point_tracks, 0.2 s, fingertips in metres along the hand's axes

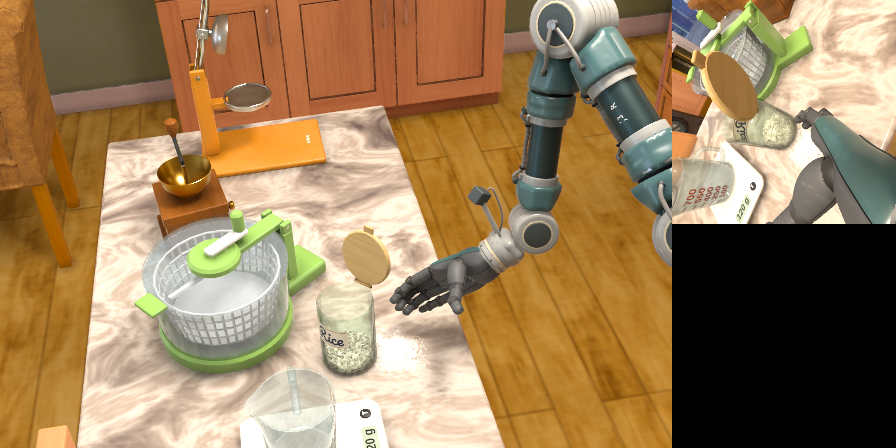R 135 139 1433, -58 74 -34, -50 1 87, 96, tips 15 -37 107, 21 130 107, 4 130 108, -13 131 105, -31 124 84. Camera 1128, -7 -78 -63
0: (460.1, 253.7, 1.473)
1: (442.1, 313.5, 1.382)
2: (399.6, 307.8, 1.483)
3 thumb: (0.015, -0.037, 0.107)
4 index: (0.021, 0.130, 0.107)
5 middle: (0.004, 0.130, 0.108)
6 ring: (-0.013, 0.131, 0.105)
7 little: (-0.031, 0.124, 0.084)

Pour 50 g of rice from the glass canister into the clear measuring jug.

0: (454.5, 253.0, 1.502)
1: (432.9, 309.9, 1.411)
2: (386.8, 295.4, 1.505)
3 thumb: (0.015, -0.036, 0.106)
4 index: (0.021, 0.130, 0.108)
5 middle: (0.004, 0.130, 0.109)
7 little: (-0.031, 0.125, 0.084)
